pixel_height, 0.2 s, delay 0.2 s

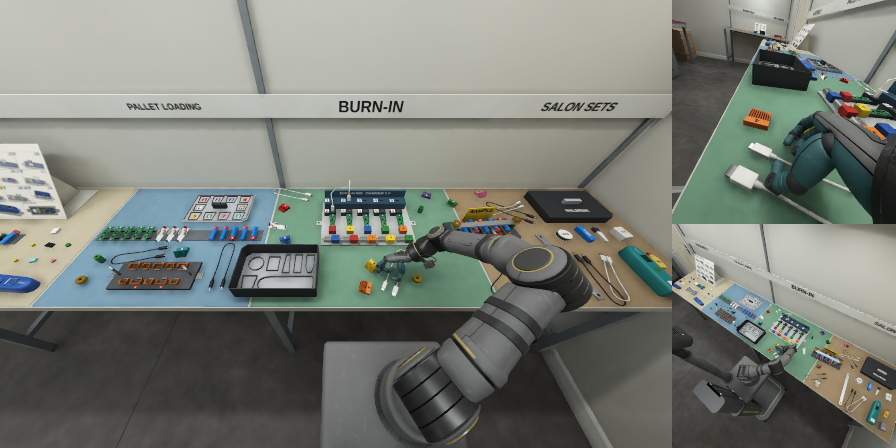R 172 687 370, -25 84 -49, -89 0 46, 14, tips 14 20 90, 14 58 92, 5 36 62. Base. Head 0 48. Camera 698, 0 74 67, 100 0 0

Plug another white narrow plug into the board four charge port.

R384282000500500500501t500500500i500500500m500500500 B500500500
